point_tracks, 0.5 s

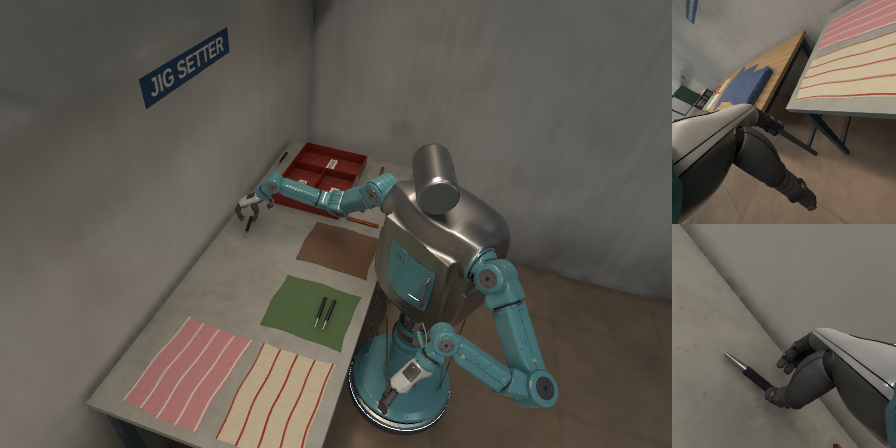R -378 -25 1879, -12 74 66, -99 -13 -3, 35, tips 15 22 125, 21 71 126, 4 72 126. L 170 468 1198, -6 75 66, 79 -36 49, 96, tips 15 12 123, 21 -106 124, 4 -106 125. Base. Camera 1292, 6 -75 -66
0: (246.6, 195.3, 1.801)
1: (253.2, 218.0, 1.880)
2: (240.6, 216.4, 1.879)
3: (0.015, 0.022, 0.125)
4: (0.021, 0.071, 0.126)
5: (0.004, 0.072, 0.126)
10: (404.6, 371.0, 1.118)
11: (412.2, 382.6, 1.226)
12: (381.5, 406.2, 1.169)
13: (0.015, 0.012, 0.123)
14: (0.021, -0.106, 0.124)
15: (0.004, -0.106, 0.125)
base: (0.000, 0.000, 0.000)

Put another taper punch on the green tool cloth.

0: (244.9, 200.5, 1.823)
1: (253.3, 222.5, 1.903)
2: (240.7, 221.5, 1.903)
10: (404.6, 370.9, 1.118)
11: (412.3, 382.5, 1.226)
12: (381.6, 406.1, 1.169)
